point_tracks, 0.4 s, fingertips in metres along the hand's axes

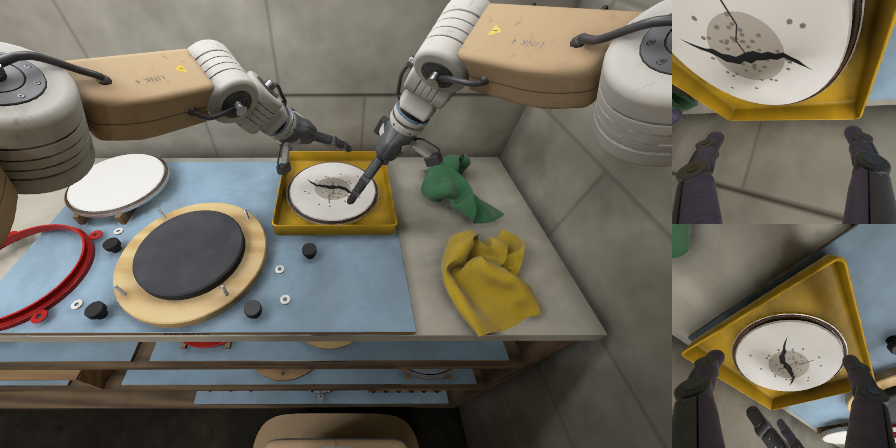R 72 -97 601, -29 47 83, -55 63 -55, 126, tips 0 -74 146, 0 73 147. L -45 -175 655, 35 3 94, -93 -10 35, 126, tips 0 75 146, 0 -74 146. Base. Head 0 49. Camera 484, 0 -66 -75
0: (396.3, 135.0, 0.501)
1: (385.3, 158.9, 0.641)
2: (351.6, 196.9, 0.561)
3 thumb: (0.000, -0.074, 0.146)
4 index: (0.000, 0.073, 0.147)
10: (289.4, 128.6, 0.542)
11: (287.4, 146.1, 0.680)
12: (345.6, 146.9, 0.629)
13 thumb: (0.000, 0.075, 0.146)
14 index: (0.000, -0.074, 0.146)
base: (0.000, 0.000, 0.000)
head: (0.001, 0.850)

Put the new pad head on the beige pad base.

0: (395.3, 135.0, 0.501)
1: (384.6, 158.9, 0.641)
2: (350.8, 197.0, 0.561)
3 thumb: (0.000, -0.073, 0.146)
10: (288.5, 128.6, 0.542)
11: (286.8, 146.1, 0.680)
12: (344.9, 146.7, 0.629)
13 thumb: (0.000, 0.074, 0.147)
base: (-0.001, 0.054, 0.000)
head: (0.003, 0.851)
